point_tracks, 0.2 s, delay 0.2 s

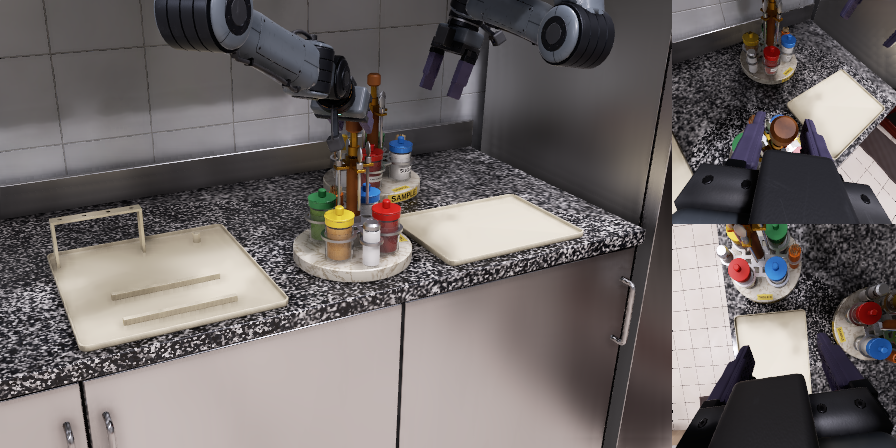R 212 -276 1599, -32 93 19, -52 -34 79, 80. L 34 -188 1471, 25 24 94, 95 13 -29, 46. Base. Camera 1522, 1 -92 -39
0: (460.7, 28.9, 1.576)
1: (455.3, 91.9, 1.560)
2: (424.7, 81.6, 1.639)
10: (337.1, 96.8, 1.359)
11: (370.1, 123.7, 1.462)
12: (336.5, 120.4, 1.481)
base: (0.000, 0.000, 0.000)

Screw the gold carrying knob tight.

0: (460.8, 28.9, 1.576)
1: (455.4, 91.9, 1.560)
2: (424.8, 81.6, 1.639)
10: (340.8, 82.9, 1.371)
11: (370.7, 122.9, 1.467)
12: (336.4, 123.4, 1.482)
